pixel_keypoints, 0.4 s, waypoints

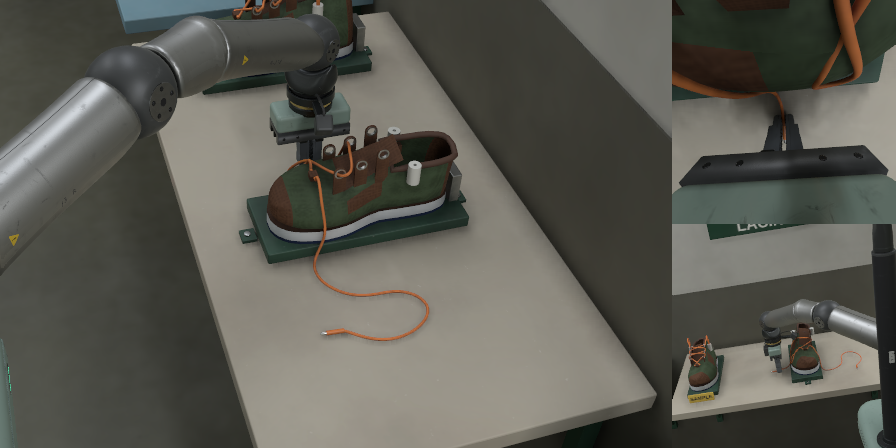R -42 -83 1446, -4 75 66, -95 18 -26, 5. Camera 932, 5 -73 -68

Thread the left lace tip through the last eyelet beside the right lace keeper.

R475311493479408493467412493
